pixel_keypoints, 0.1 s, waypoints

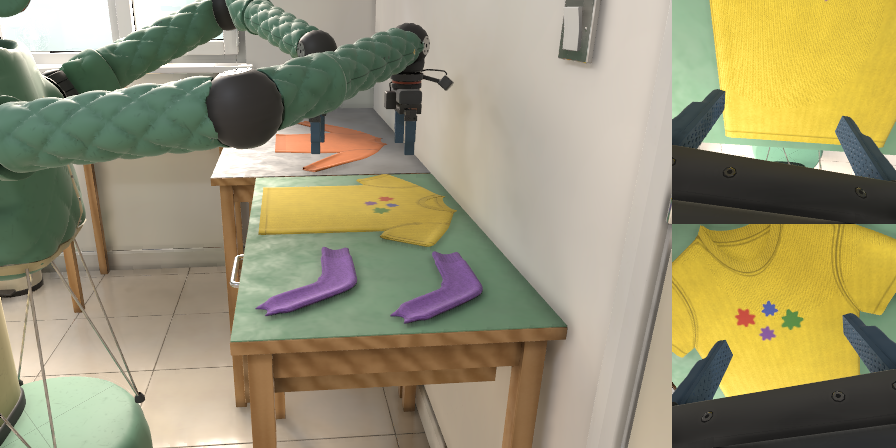R 150 -179 1280, 0 94 35, 8 35 -93, 110. L -42 -191 1359, 0 94 35, -6 35 -93, 110. Base. Camera 1220, 0 -94 -35

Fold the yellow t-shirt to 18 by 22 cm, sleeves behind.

R569297504 L480301501478387501483369501 B500500500
